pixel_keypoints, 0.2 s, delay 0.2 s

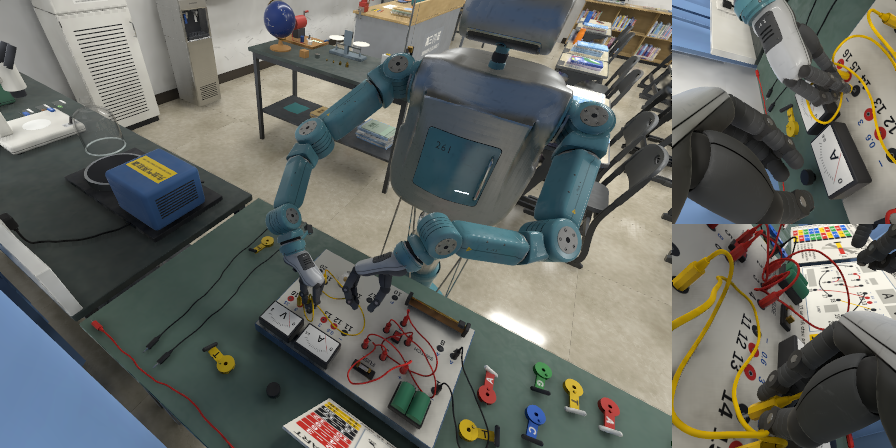R -69 200 833, -11 89 44, 67 39 -63, 3, tips 13 35 125, 25 54 127, 6 53 125. L 60 174 707, -20 94 29, 95 25 -16, 18, tips 15 -30 124, 24 -63 126, 6 -63 125. Base. Camera 793, 8 -73 -68

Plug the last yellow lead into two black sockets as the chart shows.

R476557503470613500474617506t504520493i496486495m499491496 L540543500536622499516614501t500501501i500500500m500500500 B500500500
